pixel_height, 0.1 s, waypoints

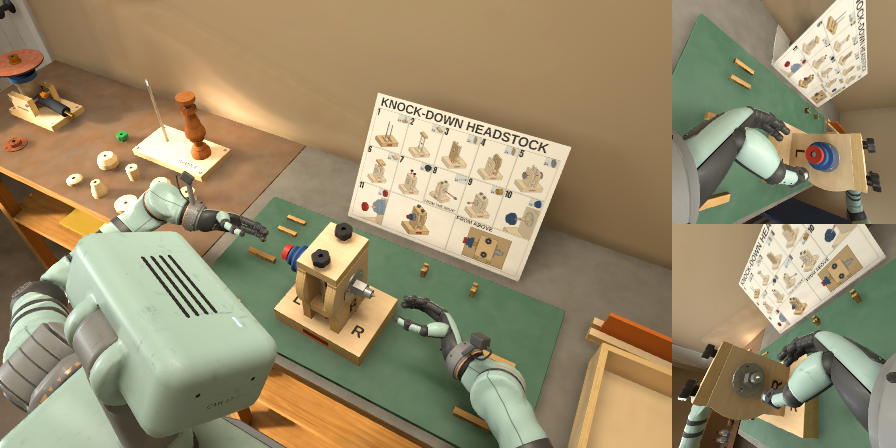R 96 762 488, -92 -7 39, 33 40 85, 44, tips 12 11 104, 20 67 105, 6 68 105. L -194 761 677, 75 -13 -65, -55 -68 -49, 51, tips 13 -7 104, 20 -71 106, 5 -71 105. Base. Camera 908, -2 74 68, 100 3 0

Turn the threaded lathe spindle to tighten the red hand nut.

done
